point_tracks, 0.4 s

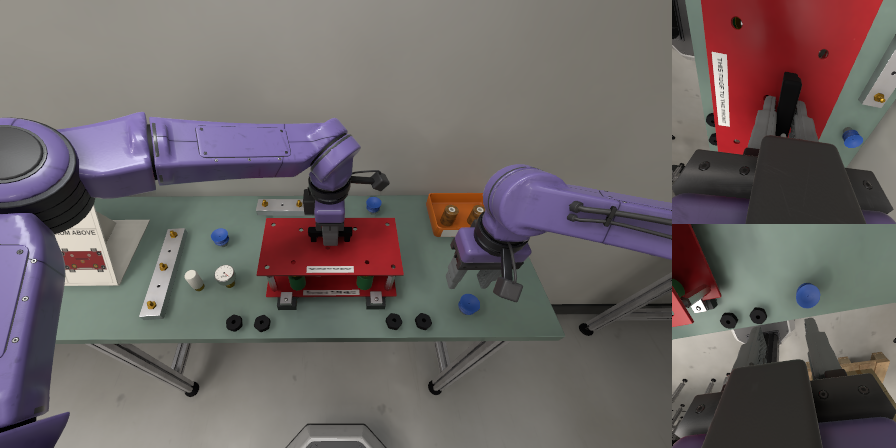R 235 98 551, 0 62 79, 100 -1 1, 46. L -11 21 621, 0 62 78, -1 -78 62, 20. Base. Head 0 52. Camera 637, 0 -62 -78
0: (493.9, 239.0, 0.457)
1: (448.3, 278.0, 0.551)
2: (485.3, 277.6, 0.551)
10: (328.8, 191.4, 0.527)
11: (329.7, 225.3, 0.634)
12: (329.6, 241.4, 0.609)
base: (0.000, 0.000, 0.000)
head: (0.000, 0.901)

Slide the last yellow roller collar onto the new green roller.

0: (493.8, 238.9, 0.456)
1: (448.2, 277.9, 0.551)
2: (485.2, 277.5, 0.551)
10: (329.3, 192.2, 0.529)
11: (330.1, 229.7, 0.630)
12: (330.0, 237.9, 0.617)
head: (-0.003, 0.900)
